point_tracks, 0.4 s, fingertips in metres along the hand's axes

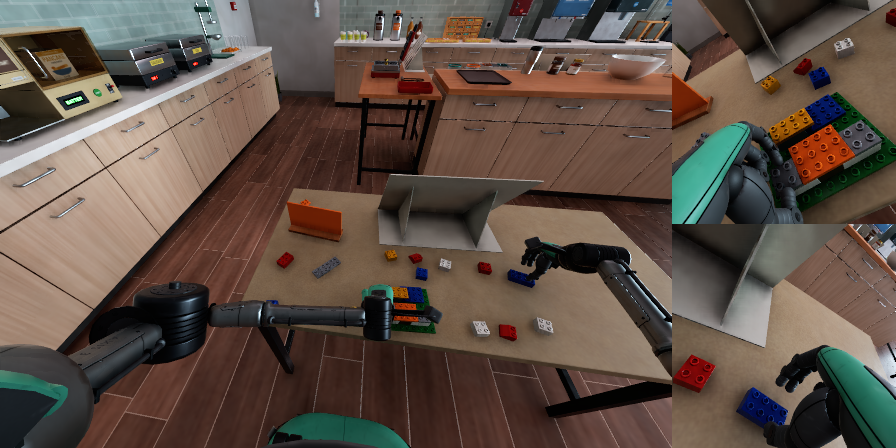R 570 134 679, 1 71 70, 42 -64 65, 42, tips 15 18 124, 23 75 126, 7 76 125, -10 40 66, -22 39 60. L 134 241 615, 18 74 65, -10 67 -74, 16, tips 17 -26 107, 17 -68 108, 6 -45 63, -10 -43 56, -22 -42 51. Base. Head 7 40. Camera 1350, -1 -72 -70
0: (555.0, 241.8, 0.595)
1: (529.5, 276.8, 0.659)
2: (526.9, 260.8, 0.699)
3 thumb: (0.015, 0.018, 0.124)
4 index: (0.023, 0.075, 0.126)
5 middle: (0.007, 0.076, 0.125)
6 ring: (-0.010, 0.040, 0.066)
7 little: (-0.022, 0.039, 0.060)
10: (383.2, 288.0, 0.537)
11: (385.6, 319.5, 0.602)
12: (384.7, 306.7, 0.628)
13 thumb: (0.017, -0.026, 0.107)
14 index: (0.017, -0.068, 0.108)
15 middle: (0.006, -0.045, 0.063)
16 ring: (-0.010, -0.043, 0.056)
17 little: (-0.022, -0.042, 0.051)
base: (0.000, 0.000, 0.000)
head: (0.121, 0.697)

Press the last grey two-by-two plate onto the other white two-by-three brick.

0: (554.9, 241.8, 0.595)
1: (529.5, 276.7, 0.659)
2: (526.9, 260.8, 0.699)
3 thumb: (0.015, 0.019, 0.125)
6 ring: (-0.010, 0.040, 0.067)
7 little: (-0.021, 0.040, 0.060)
10: (383.2, 287.9, 0.536)
11: (385.7, 320.3, 0.599)
12: (384.8, 305.8, 0.629)
13 thumb: (0.017, -0.023, 0.107)
14 index: (0.017, -0.070, 0.108)
17 little: (-0.021, -0.041, 0.051)
